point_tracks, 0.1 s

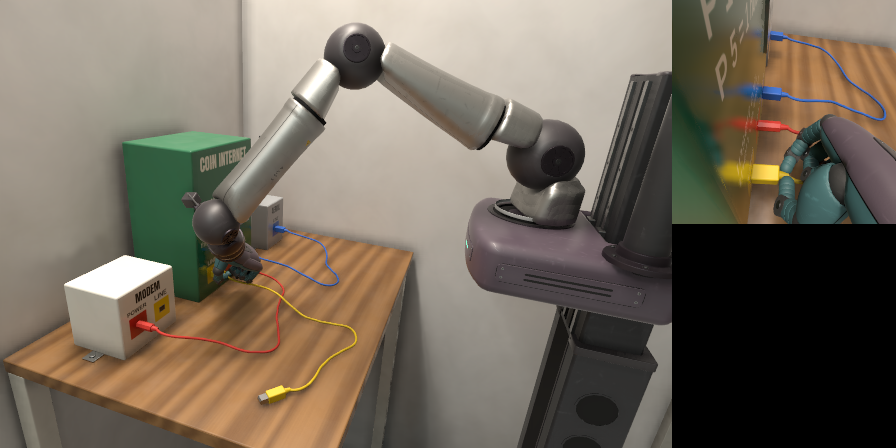R -237 120 874, -46 74 49, 58 -18 80, 0, tips 14 39 106, 19 54 108, 6 45 63, -10 43 56, -22 42 51. Camera 464, 6 -94 -34
0: (243.9, 238.6, 0.814)
1: (221.0, 280.2, 0.866)
2: (228.4, 277.5, 0.882)
3: (0.014, 0.039, 0.106)
4: (0.019, 0.054, 0.108)
5: (0.006, 0.045, 0.063)
6: (-0.010, 0.043, 0.056)
7: (-0.022, 0.042, 0.051)

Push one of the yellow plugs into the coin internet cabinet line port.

0: (244.2, 238.1, 0.815)
1: (220.8, 279.4, 0.866)
2: (228.2, 276.8, 0.882)
3: (0.017, 0.033, 0.106)
4: (0.018, 0.061, 0.107)
5: (0.006, 0.044, 0.071)
6: (-0.010, 0.042, 0.061)
7: (-0.021, 0.040, 0.055)
